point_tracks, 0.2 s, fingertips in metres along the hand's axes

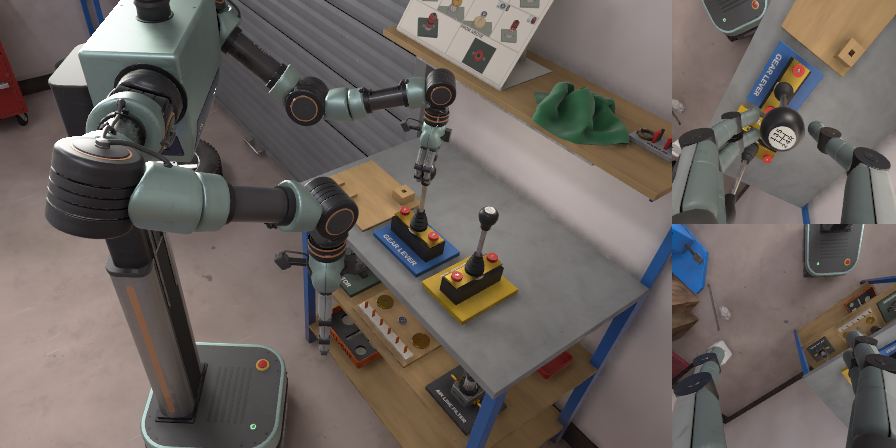R -17 149 979, -2 74 68, 3 -68 74, 126, tips 0 -75 146, 12 74 147, -12 74 147. L 236 -139 1457, -2 74 67, 43 -60 67, 52, tips 0 35 145, 12 -34 147, -12 -34 147. Base. Camera 1152, 2 -74 -68
0: (325.9, 261.2, 0.898)
1: (323.3, 344.3, 0.926)
2: (327.2, 277.5, 1.033)
3 thumb: (0.000, -0.075, 0.146)
4 index: (0.012, 0.074, 0.147)
5 middle: (-0.012, 0.074, 0.147)
10: (433.1, 129.5, 1.376)
11: (431.0, 161.7, 1.481)
12: (422.2, 176.7, 1.433)
13 thumb: (0.000, 0.035, 0.145)
14 index: (0.012, -0.034, 0.147)
15 middle: (-0.012, -0.034, 0.147)
base: (0.000, 0.000, 0.000)

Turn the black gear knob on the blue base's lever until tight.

0: (326.1, 261.2, 0.898)
1: (323.4, 344.2, 0.926)
2: (327.4, 277.5, 1.033)
10: (432.5, 129.4, 1.376)
11: (424.5, 160.7, 1.484)
12: (428.0, 177.6, 1.430)
15 middle: (-0.012, -0.035, 0.147)
